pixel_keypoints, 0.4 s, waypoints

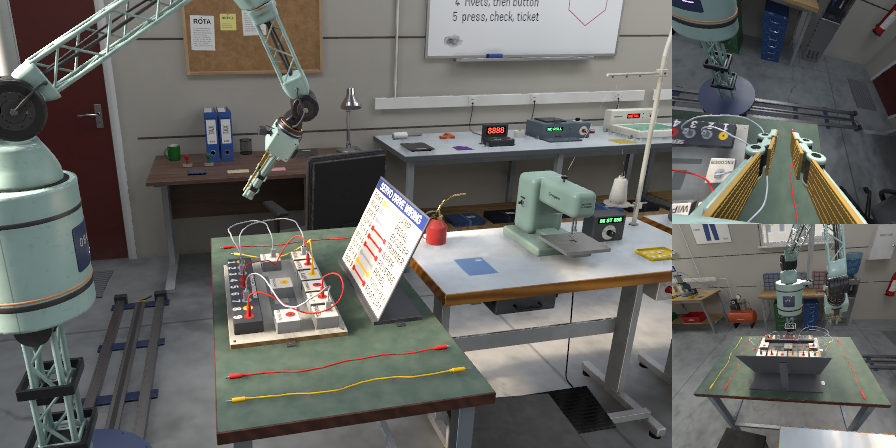R -283 -114 1854, -55 75 37, -10 -49 86, 27. Base. Camera 1556, 0 -94 -34

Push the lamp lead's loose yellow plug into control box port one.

R428435511403473511408465512 B500500500
